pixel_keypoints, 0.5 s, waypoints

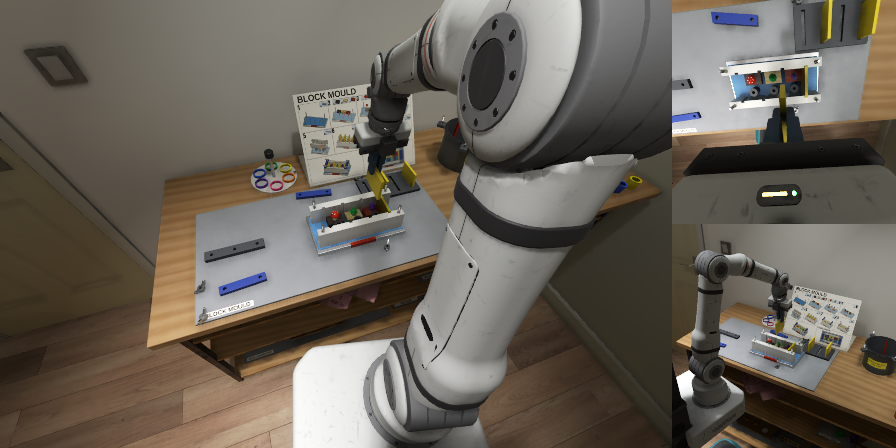R 95 -137 660, -3 55 83, 95 -23 19, 7. Base. Camera 678, 0 -63 -77

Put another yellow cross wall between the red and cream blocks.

R546357510534420509541418507 B500500500
